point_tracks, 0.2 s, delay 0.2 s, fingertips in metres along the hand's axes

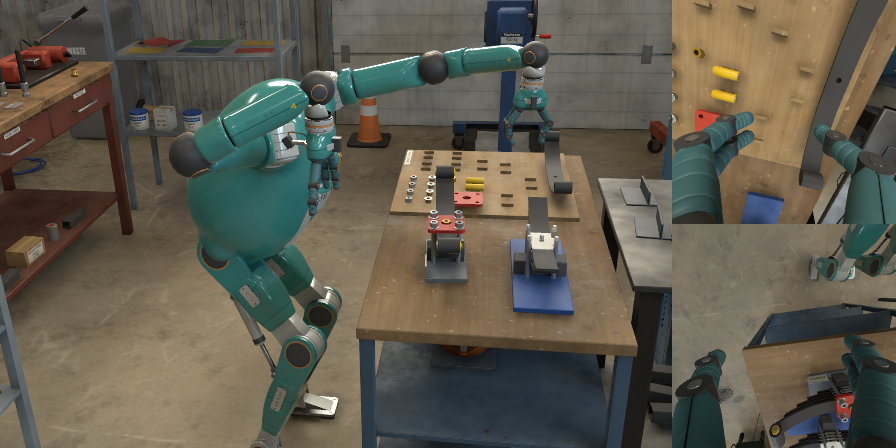R -29 -62 1728, 4 91 41, 26 -41 88, 126, tips 0 -75 146, 12 74 147, -12 74 147. L 527 -236 2222, 1 90 44, 100 -2 2, 66, tips 0 42 145, 12 -41 147, -12 -41 147. Base. Camera 886, -4 -91 -41
0: (318.9, 141.2, 1.678)
1: (311.8, 207.5, 1.664)
2: (330.2, 181.9, 1.792)
3 thumb: (0.000, -0.075, 0.146)
4 index: (0.012, 0.074, 0.147)
5 middle: (-0.012, 0.074, 0.147)
10: (529.6, 95.8, 2.169)
11: (540.7, 137.4, 2.223)
12: (509.7, 137.9, 2.221)
13 thumb: (0.000, 0.042, 0.145)
14 index: (0.012, -0.041, 0.147)
15 middle: (-0.012, -0.041, 0.147)
base: (0.000, 0.000, 0.000)

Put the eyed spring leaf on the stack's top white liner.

0: (318.7, 141.0, 1.678)
1: (311.6, 207.3, 1.664)
2: (330.0, 181.8, 1.792)
10: (529.5, 95.7, 2.169)
11: (540.7, 137.3, 2.223)
12: (509.5, 137.8, 2.221)
13 thumb: (0.000, 0.043, 0.145)
15 middle: (-0.012, -0.042, 0.147)
base: (-0.004, 0.065, 0.034)
